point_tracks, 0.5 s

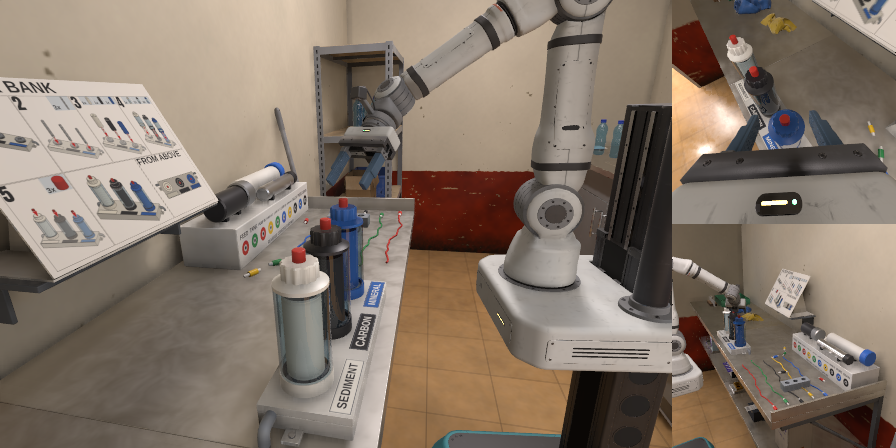R 24 -85 747, -45 82 -34, -76 -16 63, 71. Base. Camera 413, -3 -95 -30
0: (373.3, 133.1, 0.788)
1: (366.5, 181.1, 0.718)
2: (329.5, 177.1, 0.776)
base: (0.000, 0.000, 0.000)

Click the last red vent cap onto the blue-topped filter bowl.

0: (382.1, 92.9, 0.788)
1: (378.0, 137.0, 0.715)
2: (337.0, 136.3, 0.778)
